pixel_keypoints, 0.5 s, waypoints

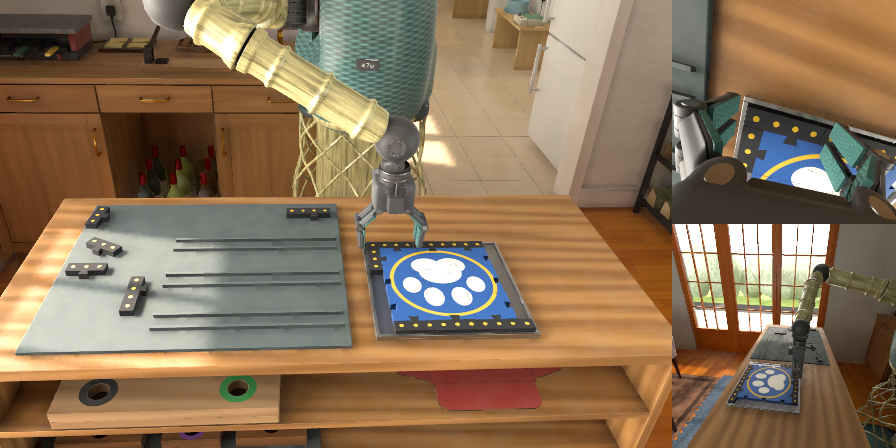R 112 36 1254, -2 85 53, 100 -1 5, 107. Base. Camera 725, 2 -84 -53

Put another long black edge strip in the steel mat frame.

R560438491525514492585514492 B500500500
